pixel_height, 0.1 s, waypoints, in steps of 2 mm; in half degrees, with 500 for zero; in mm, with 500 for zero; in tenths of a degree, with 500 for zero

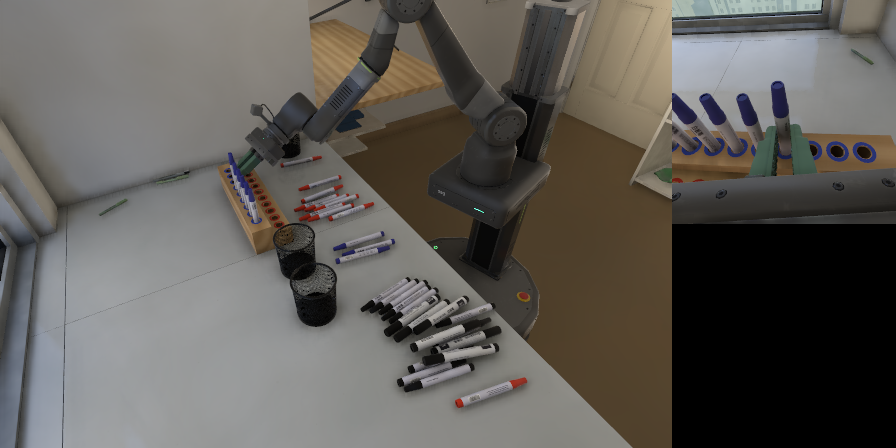R -277 568 875, -73 50 -47, -55 -1 84, 12. Base. Camera 1503, -3 65 76, 100 4 0

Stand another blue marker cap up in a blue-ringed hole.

R238173466501501500488 B500500500
